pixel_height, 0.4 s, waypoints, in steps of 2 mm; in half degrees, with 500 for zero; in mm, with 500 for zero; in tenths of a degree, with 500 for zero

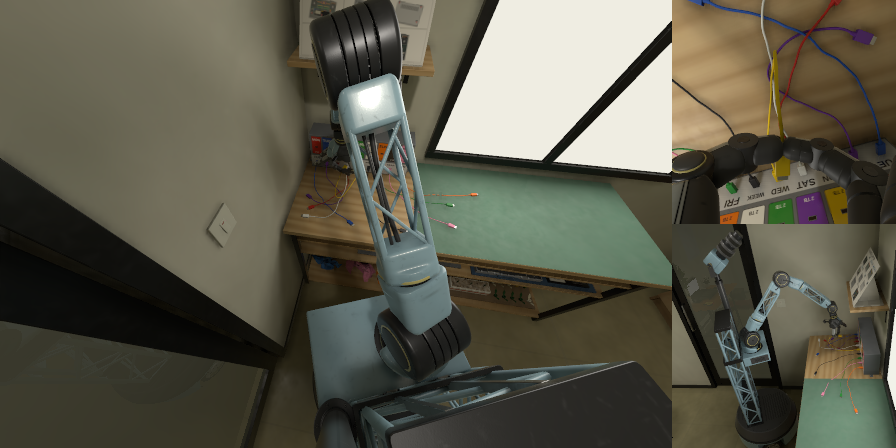R 27 698 787, 2 99 13, -86 -5 51, 0, tips 0 -12 158, 30 122 159, 0 8 160, -30 126 155. Base. Camera 1626, 0 82 58, 100 0 0

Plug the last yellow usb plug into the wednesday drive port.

R334159461500455502500t500505497i500504496m500490494r500499501 B500500500
